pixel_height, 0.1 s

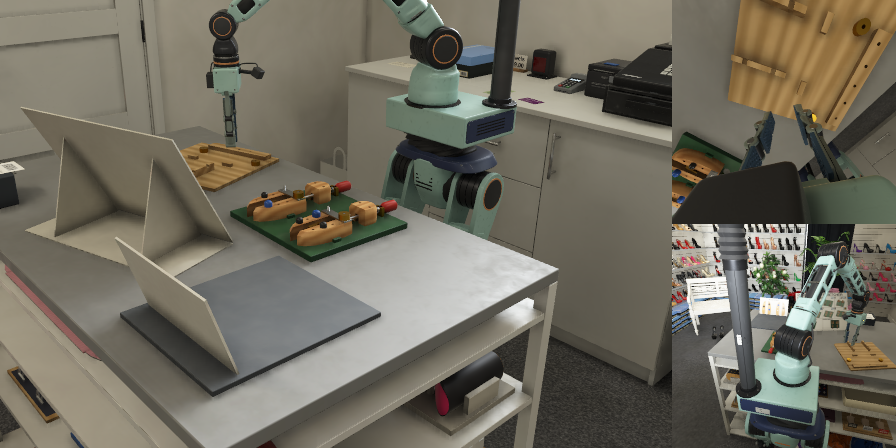R -265 532 1769, 1 100 -1, -5 1 100, 37. Base. Camera 638, 0 40 92, 100 -1 0

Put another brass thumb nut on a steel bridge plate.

R221131104499467501500 B500500500
